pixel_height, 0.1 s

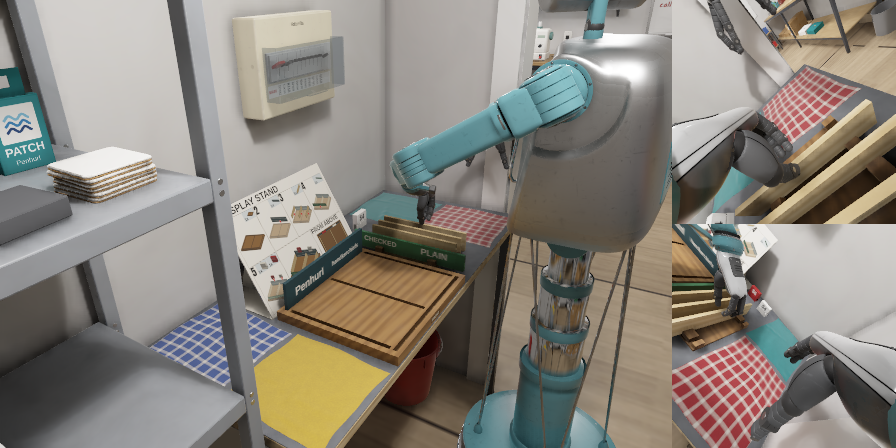R 462 530 1552, 0 100 0, -92 0 40, 96, tips 15 -12 123, 21 106 124, 4 106 125. L 246 654 1425, 1 100 0, -56 0 -83, 20, tips 15 -29 124, 21 -64 125, 5 -65 125. Base. Camera 742, -2 42 91, 100 4 0

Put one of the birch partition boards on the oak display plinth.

R486163213 L424218085500500500495t501497499i500501500m500501500 B500500500
